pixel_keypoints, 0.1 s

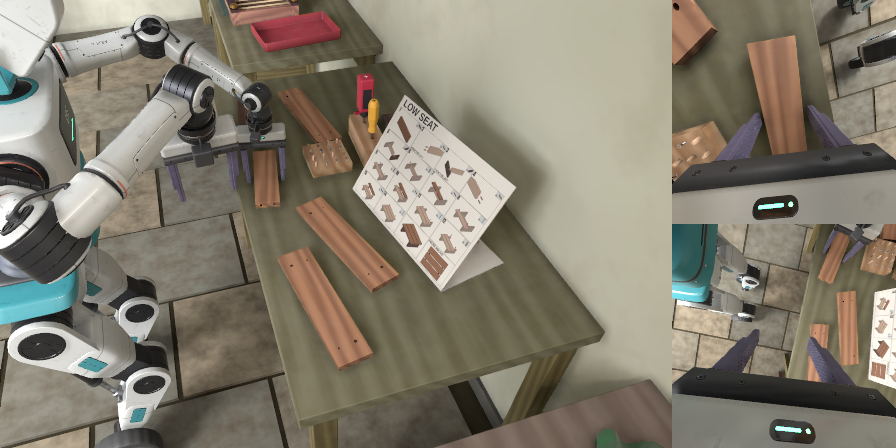R -247 -71 1033, -9 52 85, 94 -25 25, 90. L -202 -137 1546, 0 72 70, -99 9 -9, 86. Base. Camera 998, 0 -71 -70

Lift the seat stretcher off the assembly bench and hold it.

R364385500 L426377500417429501443427499
